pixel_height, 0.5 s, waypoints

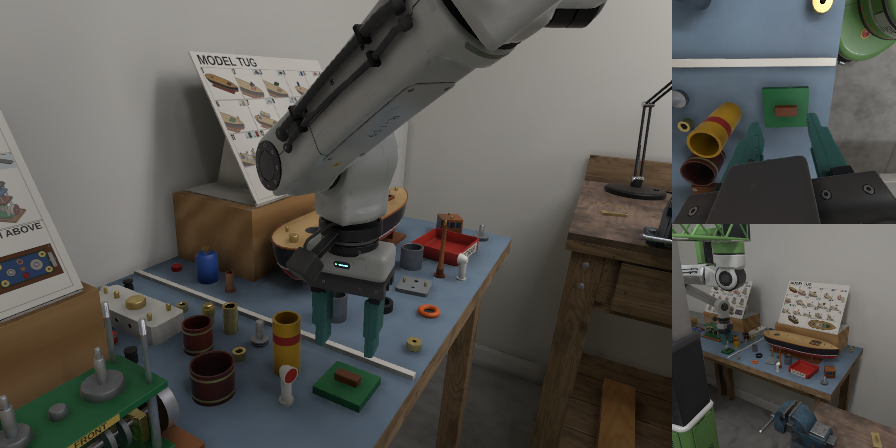R 23 301 464, 1 100 3, 93 0 -36, 50. Base. Camera 376, 1 32 95, 100 -3 0

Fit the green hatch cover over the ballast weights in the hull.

R347364035496518502500 B500500500
